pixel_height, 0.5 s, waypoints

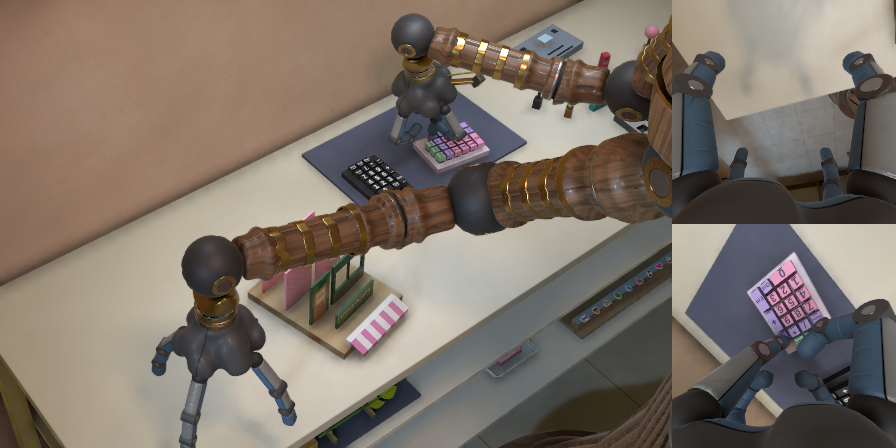R 243 1406 1654, 23 96 18, -74 29 -61, 15, tips 0 0 179, 34 0 132, 0 34 132, -34 0 132. L -131 1312 921, 0 100 0, 39 0 92, 195, tips 0 110 179, 110 0 179, 0 -110 179, -110 0 179. Base. Camera 1469, 2 72 70, 100 -3 0

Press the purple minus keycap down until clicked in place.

R431132052500499500500t500500500i500500501m500500500r500500500 L222390157500500500500 B500500500
